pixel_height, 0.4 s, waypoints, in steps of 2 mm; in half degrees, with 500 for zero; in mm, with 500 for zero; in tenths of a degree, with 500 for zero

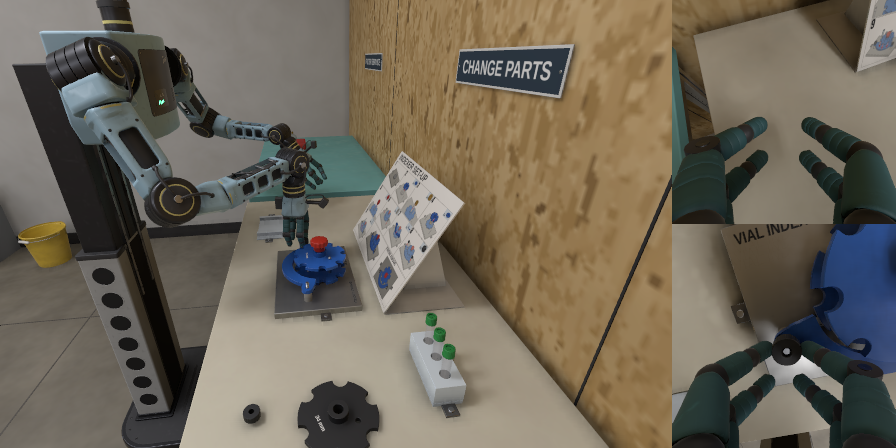R -115 460 854, 0 100 0, -10 0 -99, 23, tips 19 -17 131, 19 23 131, -19 17 131, -19 -17 131. L -71 418 1229, 62 76 -18, -27 0 -96, 31, tips 19 24 131, 19 -23 131, -19 -24 131, -19 23 131. Base. Camera 1378, -1 44 90, 100 1 0

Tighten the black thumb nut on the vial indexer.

R297238459500500500502t500499500i500501500m500492500r500508500 L318180480500501500499t500499500i500500500m500500500r500500500 B500500500
